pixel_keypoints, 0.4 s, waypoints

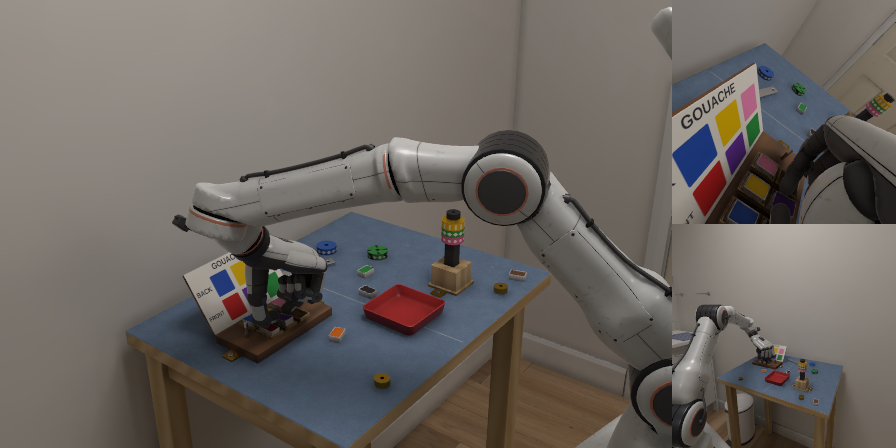R -90 163 1352, 4 91 42, 64 -35 69, 5, tips 25 46 155, 26 81 157, 9 64 89, -14 60 79, -31 60 72. Camera 739, -3 -91 -42

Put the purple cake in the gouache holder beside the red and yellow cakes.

R442536495440635493453623498t500492500i499511500m500499507r500496504l500500504
